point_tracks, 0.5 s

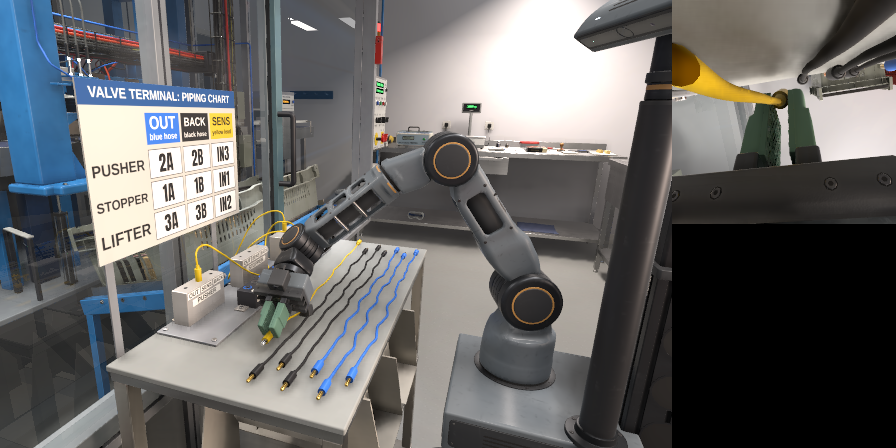R -117 183 752, -25 74 -63, 96 8 -28, 11. Base. Camera 408, 1 -97 -26
0: (290.5, 271.2, 0.827)
1: (261.6, 324.0, 0.756)
2: (277.3, 326.6, 0.747)
base: (0.000, 0.000, 0.000)

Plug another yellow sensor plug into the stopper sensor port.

0: (295.1, 210.8, 0.793)
1: (282.9, 270.8, 0.742)
2: (294.1, 271.3, 0.741)
